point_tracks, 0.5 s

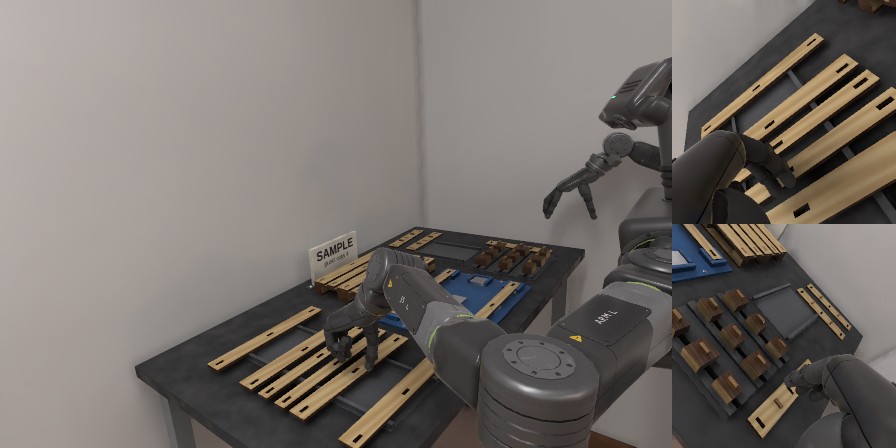R 678 -26 1275, 8 96 27, -91 -3 41, 96, tips 15 -12 123, 21 106 124, 4 106 125, -13 107 122, -28 104 102. L 37 246 809, 8 96 27, 75 12 -65, 40, tips 14 -19 124, 24 -74 125, 6 -75 125, -10 -41 65, -22 -39 60. Base. Camera 502, -8 -96 -27
0: (571.6, 172.9, 1.243)
1: (592.3, 214.5, 1.251)
2: (547.0, 213.5, 1.298)
3: (0.015, -0.012, 0.123)
4: (0.021, 0.106, 0.124)
5: (0.004, 0.106, 0.125)
6: (-0.013, 0.107, 0.122)
7: (-0.028, 0.104, 0.102)
10: (350.6, 297.3, 0.777)
11: (368.5, 362.3, 0.790)
12: (342.8, 352.0, 0.829)
13: (0.014, -0.019, 0.124)
14: (0.024, -0.074, 0.125)
15: (0.006, -0.075, 0.125)
16: (-0.010, -0.041, 0.065)
17: (-0.022, -0.039, 0.060)
base: (0.000, 0.000, 0.000)

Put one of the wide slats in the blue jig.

0: (571.7, 172.9, 1.243)
1: (592.3, 214.5, 1.251)
2: (547.0, 213.5, 1.298)
10: (350.6, 298.2, 0.780)
11: (368.6, 362.9, 0.793)
12: (343.2, 352.6, 0.832)
13: (0.015, -0.019, 0.124)
17: (-0.021, -0.039, 0.060)
